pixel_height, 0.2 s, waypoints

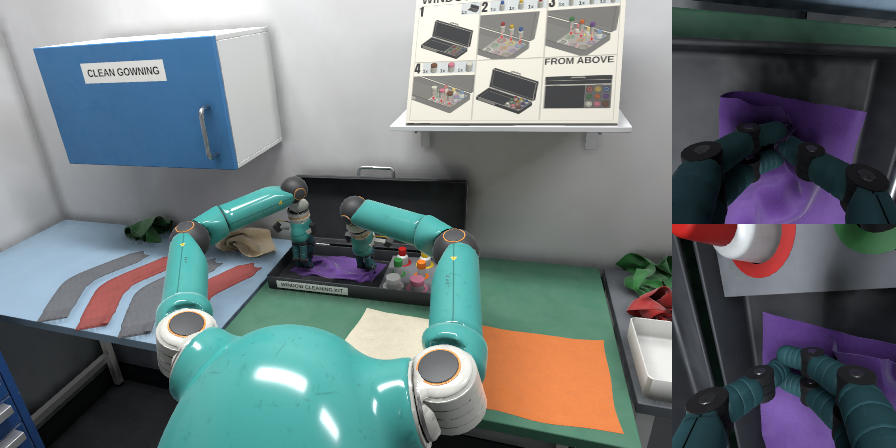R 41 676 1200, 15 88 44, -30 47 -83, 0, tips 0 -4 144, 12 3 146, -12 2 146. L -136 676 1226, 5 99 10, 33 -11 94, 0, tips 0 5 142, 12 -7 144, -12 -7 145. Base. Camera 698, -3 42 91, 100 8 0

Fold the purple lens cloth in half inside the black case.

R369262022t500507497i500495498m500494497 L307261023t500487493i500511495m500512495 B500500500
